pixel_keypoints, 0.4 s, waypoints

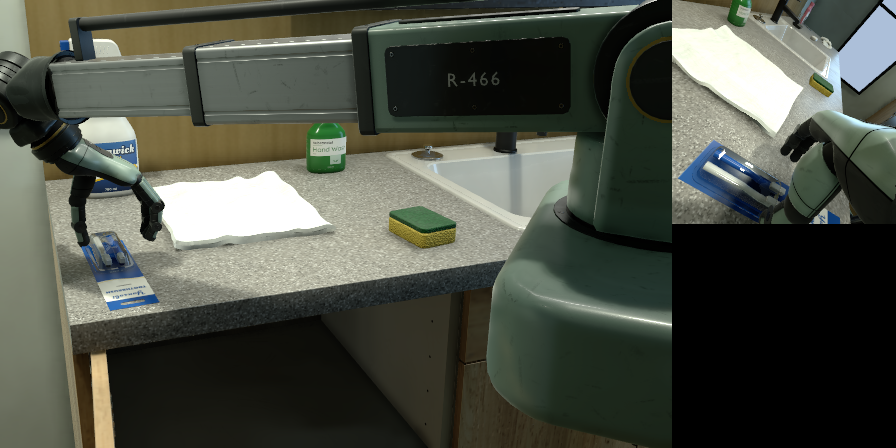R -299 11 1052, 0 94 34, 91 -14 39, 67, tips 15 5 125, 21 88 125, 4 88 125, -13 88 122. Camera 419, 2 -94 -34

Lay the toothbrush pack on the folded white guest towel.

R265380510240514509307499511t500500500i500500500m500500500r500500500
